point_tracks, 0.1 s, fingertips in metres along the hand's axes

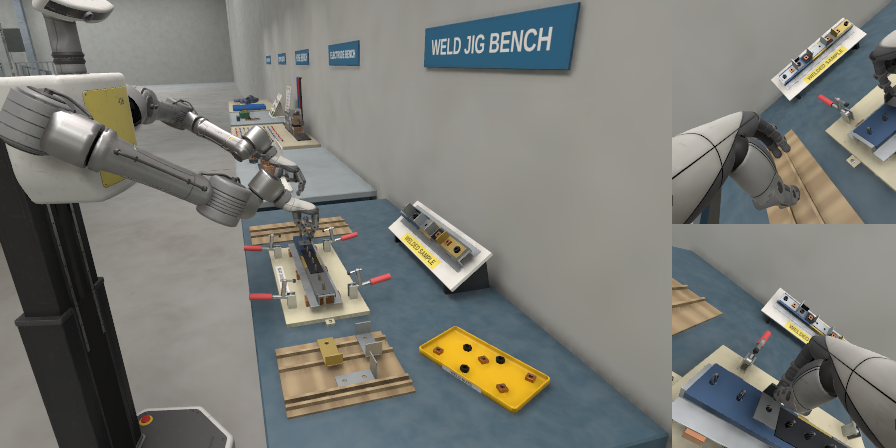R -88 35 1426, 15 92 37, 97 -21 14, 0, tips 18 45 133, 18 57 135, 7 49 67, -11 47 60. L -177 -123 1625, 3 93 36, -99 7 -10, 50, tips 13 -18 134, 26 -83 136, 7 -84 136, -11 -44 71. Base. Camera 649, -3 -93 -36
0: (302.2, 199.7, 1.381)
1: (305.6, 234.0, 1.424)
2: (311.5, 232.7, 1.427)
3 thumb: (0.018, 0.045, 0.133)
4 index: (0.018, 0.057, 0.135)
5 middle: (0.007, 0.049, 0.067)
6 ring: (-0.011, 0.047, 0.060)
10: (286.4, 159.7, 1.582)
11: (279.4, 191.3, 1.622)
12: (297.8, 190.2, 1.628)
13 thumb: (0.013, -0.018, 0.134)
14 index: (0.026, -0.083, 0.136)
15 middle: (0.007, -0.084, 0.136)
16 ring: (-0.011, -0.044, 0.071)
base: (0.000, 0.000, 0.000)

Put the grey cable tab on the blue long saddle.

0: (302.5, 201.3, 1.383)
1: (305.9, 235.5, 1.426)
2: (311.7, 234.2, 1.429)
3 thumb: (0.023, 0.083, 0.111)
4 index: (0.027, 0.016, 0.108)
6 ring: (-0.011, 0.046, 0.060)
10: (286.4, 159.7, 1.582)
11: (279.4, 191.3, 1.622)
12: (297.7, 190.2, 1.628)
16 ring: (-0.010, -0.043, 0.071)
